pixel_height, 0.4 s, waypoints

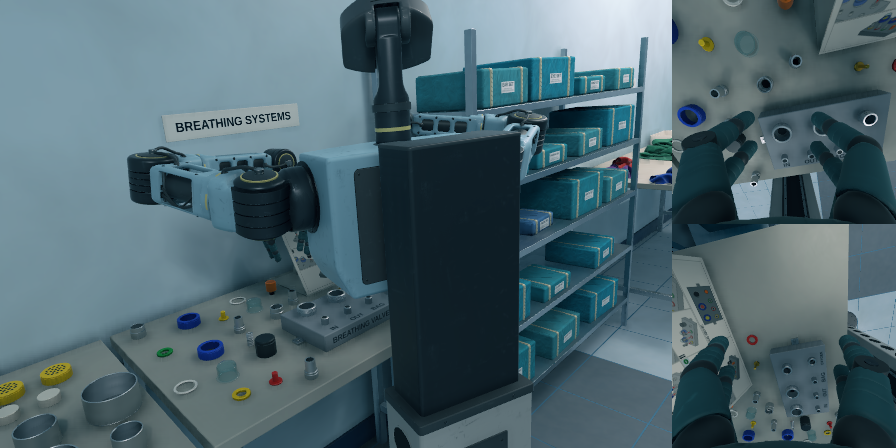R 165 290 1253, 0 100 0, 51 0 -86, 112, tips 19 -66 131, 19 66 131, -19 66 131, -19 -66 131. L -147 348 1108, 0 100 0, 87 0 49, 58, tips 19 36 131, 19 -39 132, -19 -39 132, -19 39 132. Base. Camera 525, -2 25 97, 100 9 0

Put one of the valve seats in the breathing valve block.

R404204235 L275288083500492501480t500488498i500516498m500516498r500484498 B500500500
